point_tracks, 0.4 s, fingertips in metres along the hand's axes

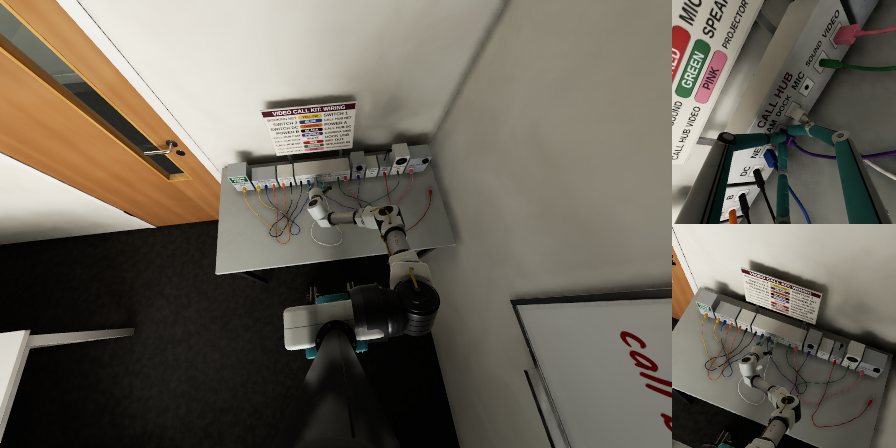R -111 -239 1329, -7 -57 82, 7 81 58, 9, tips 0 -3 195, 14 5 200, -14 6 200. Base. Camera 1202, 0 -36 -93
0: (315.7, 190.9, 1.231)
1: (315.3, 178.9, 1.320)
2: (315.9, 183.6, 1.337)
3 thumb: (0.000, -0.003, 0.195)
4 index: (0.014, 0.005, 0.200)
5 middle: (-0.014, 0.006, 0.200)
base: (0.000, 0.000, 0.000)

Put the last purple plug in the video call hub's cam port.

0: (315.8, 192.9, 1.207)
1: (315.3, 179.1, 1.291)
2: (316.3, 186.6, 1.318)
3 thumb: (0.000, -0.017, 0.198)
4 index: (0.019, 0.011, 0.199)
5 middle: (-0.019, 0.011, 0.199)
